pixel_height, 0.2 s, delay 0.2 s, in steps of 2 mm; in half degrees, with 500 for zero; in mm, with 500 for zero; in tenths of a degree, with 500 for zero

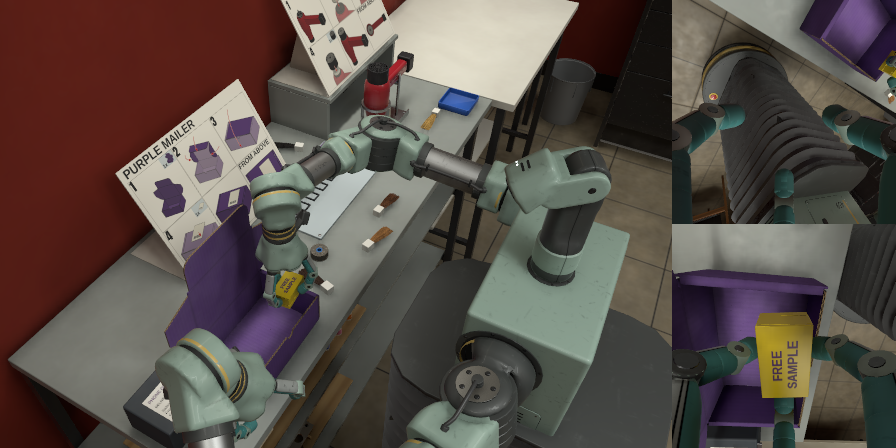R -97 912 752, 2 100 -2, 58 -3 -82, 44, tips 0 -29 147, 25 15 147, -28 16 147. L -105 808 462, 21 90 38, -54 -22 81, 72, tips 0 43 146, 38 -22 147, -38 -22 147. Base. Camera 1849, 0 70 71, 100 0 0

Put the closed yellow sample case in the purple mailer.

R276291461500512501485t500506498i491493497m505498499 L264394520500500500499t500500501i500500501m500500500 B500500500
